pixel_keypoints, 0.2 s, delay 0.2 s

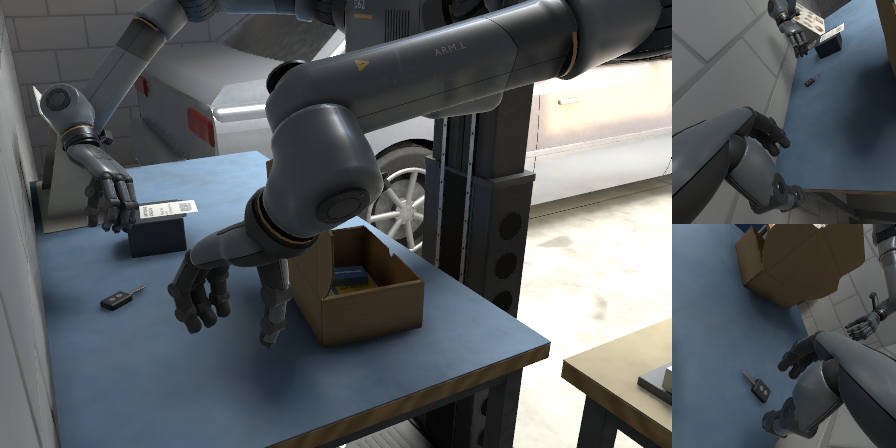R -403 -4 1033, -10 99 6, 88 11 -47, 56, tips 17 11 124, 27 83 125, 6 83 124, -16 83 121. L -96 98 596, -6 90 42, 83 28 -47, 51, tips 17 -13 123, 27 -81 125, 6 -81 124, -16 -81 121. Base. Camera 1306, -1 -93 -38

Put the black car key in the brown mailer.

R281464466262563463292572467t500500500i500500500m500499500r500500500 L403484498433664497378625500t500500500i500500500m500500500r500500500 B500500500
